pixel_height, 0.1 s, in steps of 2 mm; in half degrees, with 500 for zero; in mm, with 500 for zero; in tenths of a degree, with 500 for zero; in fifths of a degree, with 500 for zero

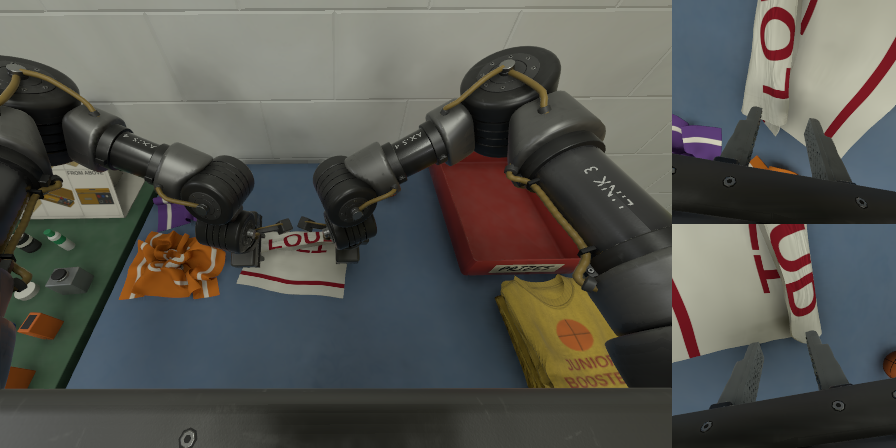R 21 569 348, -1 93 37, -2 -37 93, 44. L -183 566 338, -1 93 38, 2 38 -93, 44. Base. Head 0 54. Camera 1429, 0 81 58, 100 0 0

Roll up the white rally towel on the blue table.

R343250430488503500500 L255252431488502500500 B500500500 E500500
